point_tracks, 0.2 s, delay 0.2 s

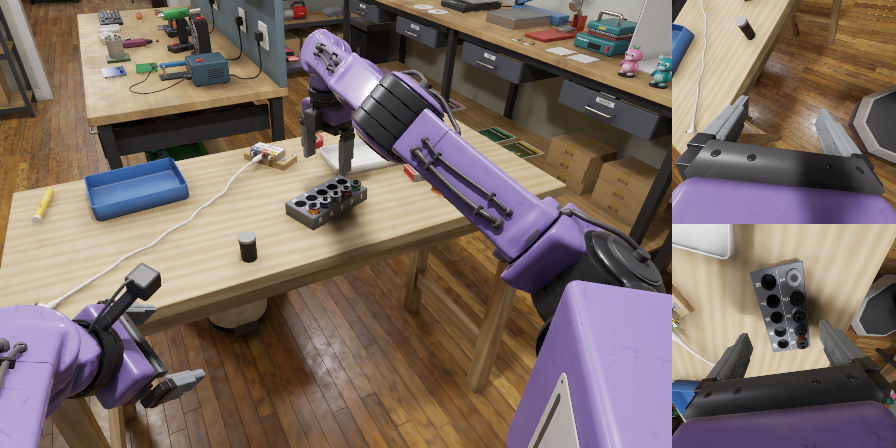R -19 -136 969, -1 81 58, 72 41 -56, 94. L -206 149 564, 20 19 96, 67 69 -27, 94. Camera 575, 0 -81 -58
0: (325.4, 102.1, 0.898)
1: (307.1, 148.8, 1.001)
2: (345.8, 166.9, 0.937)
10: (96.1, 354.7, 0.449)
11: (192.4, 383.0, 0.549)
12: (138.8, 311.2, 0.580)

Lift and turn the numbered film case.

0: (325.6, 114.1, 0.912)
1: (307.5, 159.0, 1.015)
2: (345.7, 177.5, 0.950)
10: (103.4, 370.1, 0.463)
11: (195.9, 395.0, 0.563)
12: (143.5, 324.4, 0.594)
